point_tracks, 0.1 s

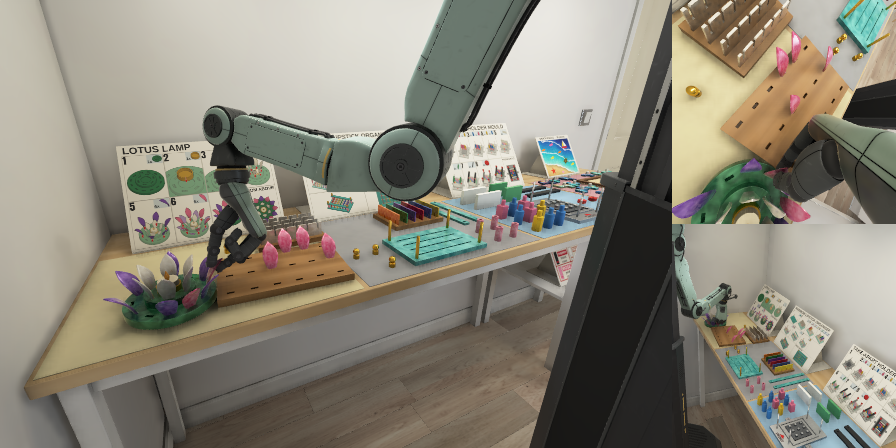R -236 77 625, -55 83 -6, 76 53 37, 0, tips 19 46 148, 22 65 150, 8 54 76, -14 52 67. Base. Camera 357, -2 -93 -36
0: (250.9, 211.5, 0.632)
1: (212.5, 259.0, 0.621)
2: (221.6, 263.8, 0.628)
3: (0.019, 0.046, 0.148)
4: (0.022, 0.065, 0.150)
5: (0.008, 0.054, 0.076)
6: (-0.014, 0.052, 0.067)
base: (0.000, 0.000, 0.000)

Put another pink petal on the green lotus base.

0: (251.2, 213.8, 0.633)
1: (212.9, 261.3, 0.623)
2: (222.0, 266.1, 0.630)
3: (0.020, 0.055, 0.145)
4: (0.023, 0.056, 0.147)
